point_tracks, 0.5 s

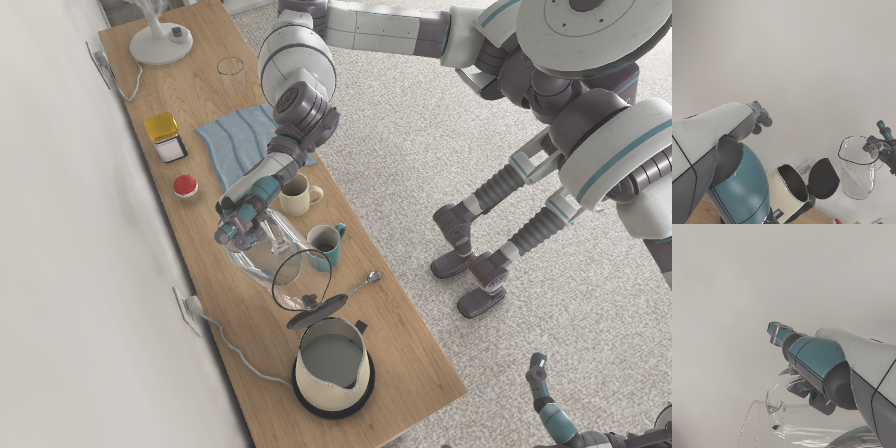R -105 59 649, 19 98 -3, -92 16 -37, 0, tips 85 118 98, 32 56 81, 7 56 71. L 223 256 661, -62 -57 54, 77 -54 32, 119, tips 21 44 130, 30 -160 131, 6 -160 132. Camera 1011, 0 -51 -86
0: (248.0, 183.1, 0.653)
1: (269.7, 262.2, 0.653)
2: (256.3, 264.9, 0.646)
3: (0.085, 0.118, 0.098)
4: (0.032, 0.056, 0.081)
5: (0.007, 0.056, 0.071)
10: (557.2, 464.5, 0.596)
11: (515.3, 364.9, 0.683)
12: (453.0, 427.6, 0.639)
13: (0.021, 0.044, 0.130)
14: (0.030, -0.160, 0.131)
15: (0.006, -0.160, 0.132)

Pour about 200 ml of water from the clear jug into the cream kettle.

0: (253.7, 184.1, 0.644)
1: (274.0, 264.1, 0.653)
2: (260.7, 266.9, 0.645)
3: (0.083, 0.118, 0.099)
4: (0.033, 0.058, 0.077)
5: (0.007, 0.058, 0.066)
10: (558.4, 464.0, 0.595)
11: (516.1, 364.3, 0.682)
12: (453.9, 427.1, 0.637)
15: (0.006, -0.160, 0.131)
